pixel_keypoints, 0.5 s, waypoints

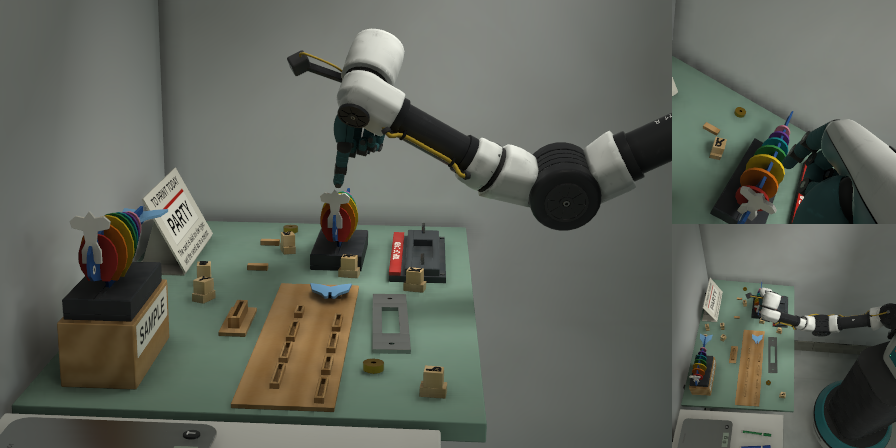R 7 -82 1679, -19 91 37, 7 -36 93, 42, tips 15 8 124, 15 86 126, 7 44 74, -10 40 66, -21 39 60. Base. Camera 1326, 0 -96 -26

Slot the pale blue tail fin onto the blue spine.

R503337464511464474488437471t500498500i500501500m500500500r500500500l500500500 B500500500
